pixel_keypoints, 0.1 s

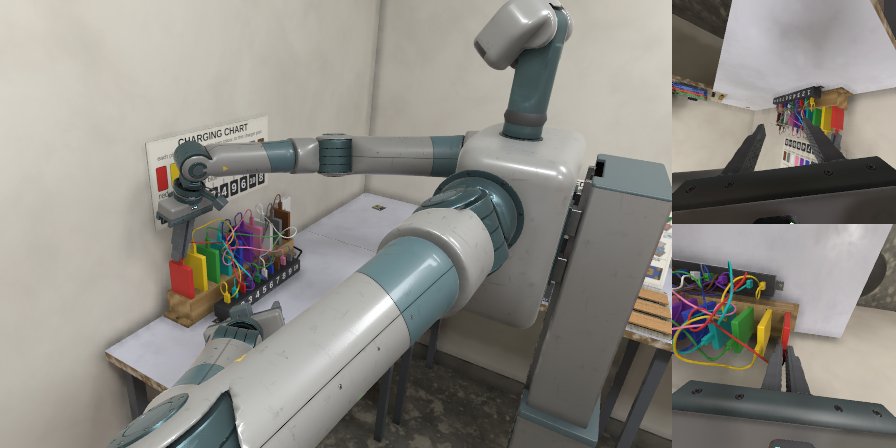R -385 73 1115, -30 80 52, -51 33 -80, 7. L -156 178 905, -4 -2 100, -96 26 -3, 69. Base. Camera 733, 6 -91 -41

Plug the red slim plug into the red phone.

R350485502347542499340547504 L412654500 B500500500
